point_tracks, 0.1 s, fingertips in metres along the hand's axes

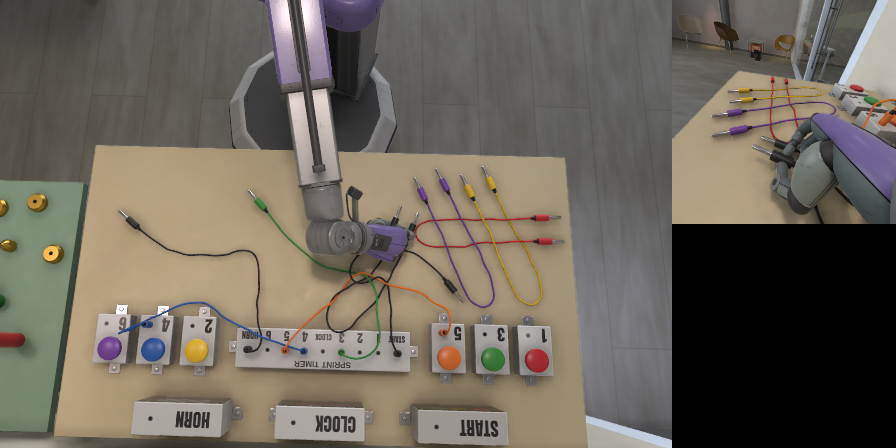R 127 5 1124, 16 -22 96, 93 35 -8, 0, tips 18 35 106, 19 56 102, 7 32 74, -8 28 67, -17 30 57. Base. Camera 1120, 0 -23 -97
0: (389.2, 239.0, 1.009)
1: (388.1, 223.7, 1.125)
2: (396.7, 226.8, 1.123)
3 thumb: (0.018, 0.035, 0.106)
4 index: (0.019, 0.056, 0.102)
5 middle: (0.007, 0.032, 0.074)
6 ring: (-0.008, 0.028, 0.067)
7 little: (-0.017, 0.030, 0.057)
base: (0.000, 0.000, 0.000)

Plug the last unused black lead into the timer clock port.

0: (389.1, 239.5, 1.004)
1: (388.0, 223.9, 1.121)
2: (396.8, 227.2, 1.119)
3 thumb: (0.020, 0.050, 0.095)
4 index: (0.022, 0.044, 0.095)
5 middle: (0.007, 0.031, 0.070)
6 ring: (-0.008, 0.028, 0.063)
7 little: (-0.017, 0.031, 0.055)
